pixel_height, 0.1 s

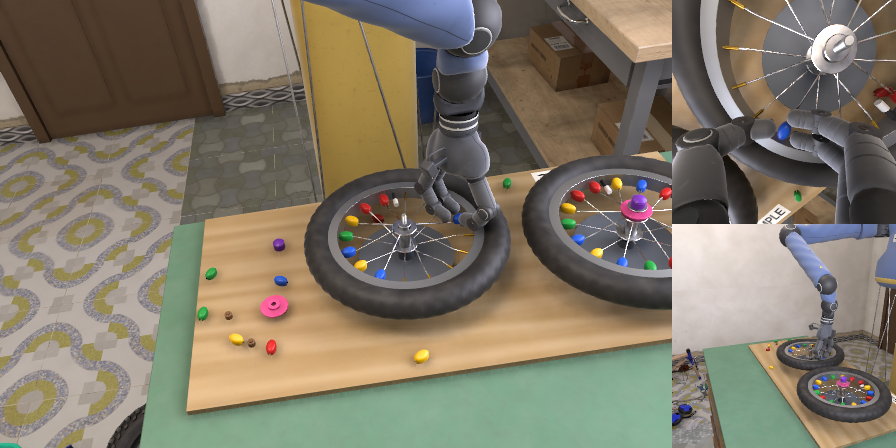R 131 707 768, -1 100 -9, -65 6 76, 14, tips 0 -21 158, 15 13 158, -15 19 161. Camera 789, -8 67 74, 99 11 0

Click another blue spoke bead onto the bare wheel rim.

R455217084501502501502t500499501i500500500m500500500
